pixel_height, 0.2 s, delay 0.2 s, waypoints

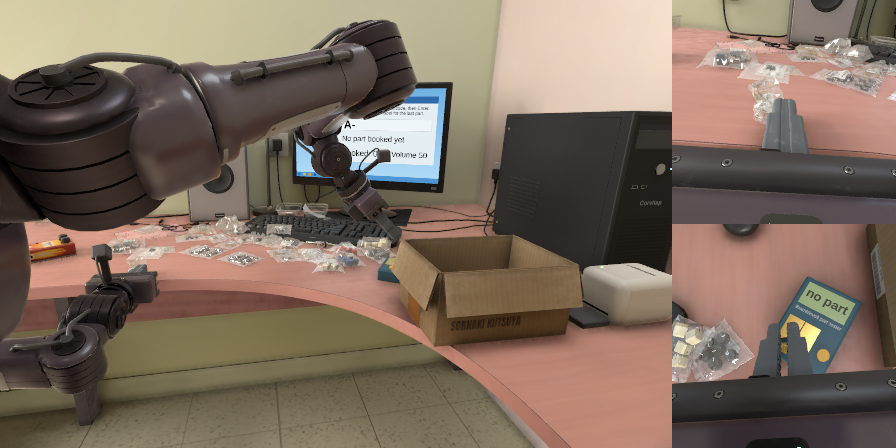R 126 228 776, 65 75 16, 23 1 -97, 6. L -408 309 737, -17 3 99, 99 -1 17, 0. Camera 321, 0 26 96, 100 -1 0

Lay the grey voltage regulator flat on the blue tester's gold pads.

R397242070500507501500 L140270011499500500500
